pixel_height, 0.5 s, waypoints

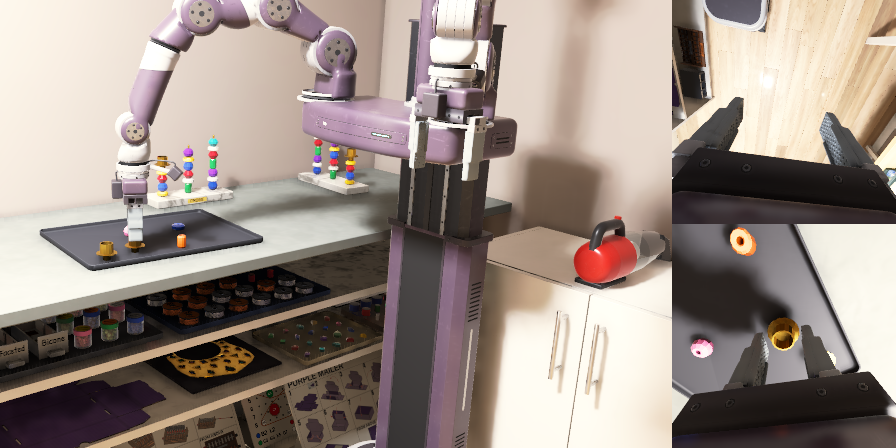R -406 485 1622, 1 100 0, 30 0 -95, 42. L 179 226 1199, 0 100 0, 69 0 -72, 94. Base. Camera 534, 1 26 96, 100 -5 0

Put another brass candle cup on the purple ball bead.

R134238034500500500500 L442165308500500500500 B500500500
